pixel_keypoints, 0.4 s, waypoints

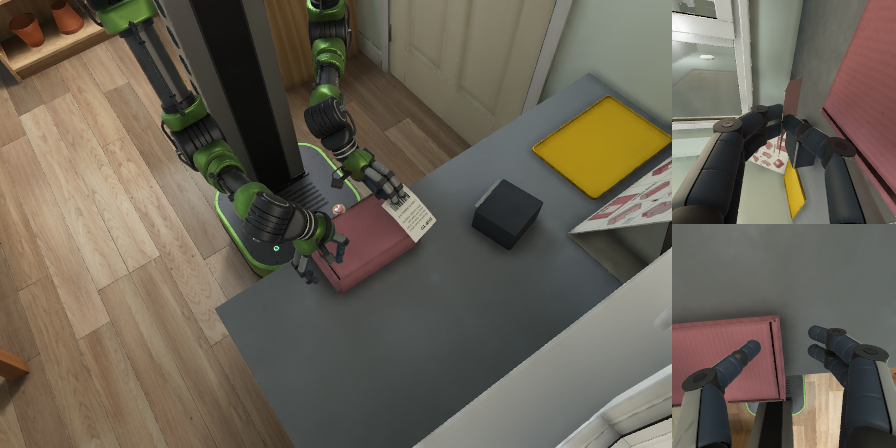R -24 91 1116, 18 62 76, -83 51 -22, 52, tips 0 -35 145, 12 35 147, -12 34 147. L 133 -59 1155, 72 67 -21, -7 36 93, 0, tips 0 6 144, 12 -7 146, -12 -7 146. Base. Camera 1845, -9 -51 -86

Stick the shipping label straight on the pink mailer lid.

R476511500t500500500i500500500m500500500 L492411520523471514524466514t500495498i500505498m500506497 B500500500
